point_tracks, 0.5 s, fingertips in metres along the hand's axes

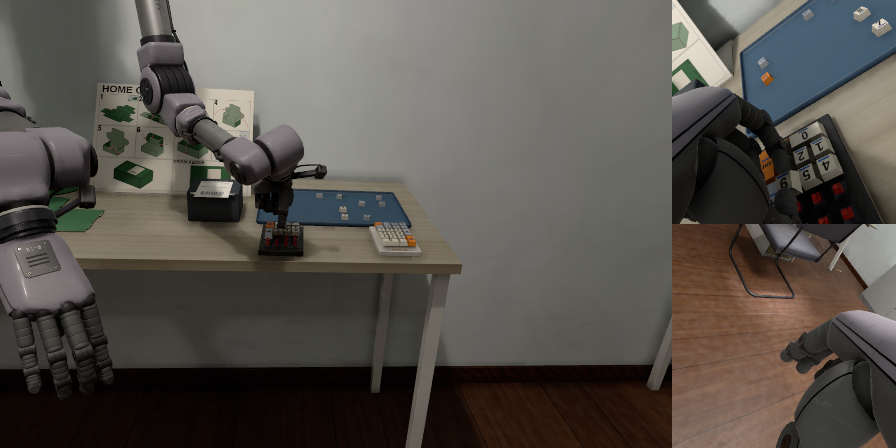R -297 146 568, -6 93 37, 70 31 -64, 96, tips 15 -12 123, 26 105 124, 5 106 125, -16 106 122, -40 102 103. L -119 3 1079, -6 92 38, 20 38 -90, 3, tips 15 -32 108, 22 -58 109, 5 -43 70, -11 -40 63, -27 -38 57. Base. Camera 460, 6 -92 -38
0: (59.4, 256.0, 0.523)
1: (56.7, 328.4, 0.605)
2: (94.6, 376.7, 0.531)
3 thumb: (0.015, -0.012, 0.123)
4 index: (0.026, 0.105, 0.124)
5 middle: (0.005, 0.106, 0.125)
6 ring: (-0.016, 0.106, 0.122)
7 little: (-0.040, 0.102, 0.103)
10: (280.7, 170.9, 1.034)
11: (280.4, 226.5, 1.069)
12: (279.4, 222.3, 1.090)
13 thumb: (0.015, -0.032, 0.108)
14 index: (0.022, -0.058, 0.109)
15 middle: (0.005, -0.043, 0.070)
16 ring: (-0.011, -0.040, 0.063)
17 little: (-0.027, -0.038, 0.057)
base: (0.000, 0.000, 0.000)

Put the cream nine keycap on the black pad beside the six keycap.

0: (59.4, 256.1, 0.523)
1: (56.8, 328.3, 0.605)
2: (94.7, 376.5, 0.531)
10: (276.3, 176.2, 1.030)
11: (275.9, 231.5, 1.066)
12: (274.5, 227.7, 1.085)
13 thumb: (0.016, -0.034, 0.108)
14 index: (0.022, -0.056, 0.108)
15 middle: (0.005, -0.043, 0.071)
17 little: (-0.027, -0.038, 0.056)
